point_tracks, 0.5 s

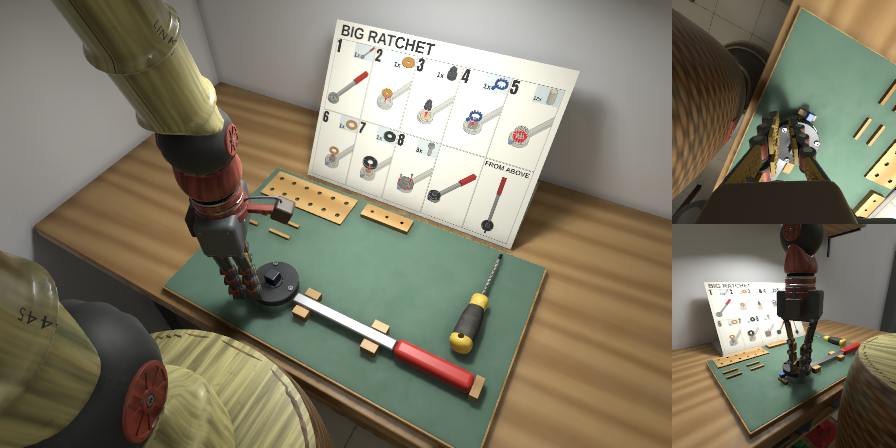R -136 91 714, 6 67 74, 3 -75 67, 14. Camera 654, -6 -66 -75
0: (229.1, 231.0, 0.625)
1: (245.0, 291.2, 0.703)
2: (248.5, 273.0, 0.725)

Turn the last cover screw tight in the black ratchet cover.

0: (231.0, 233.6, 0.621)
1: (253.5, 287.1, 0.707)
2: (243.3, 281.8, 0.714)
